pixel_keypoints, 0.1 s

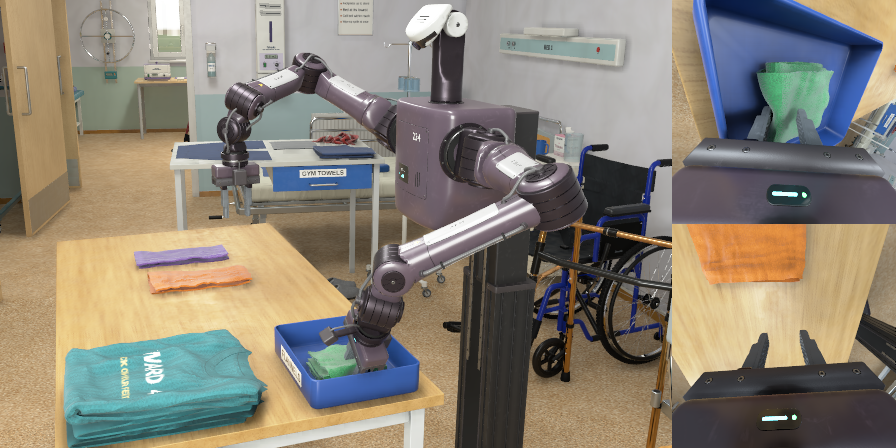R -249 -30 1847, -1 96 27, 92 -10 39, 44. L 35 275 1436, -21 63 75, -28 -77 57, 36. Base. Camera 1530, 0 -96 -27

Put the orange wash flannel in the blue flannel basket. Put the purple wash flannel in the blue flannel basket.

R399410500388482500413479500 L533659498 B500500500
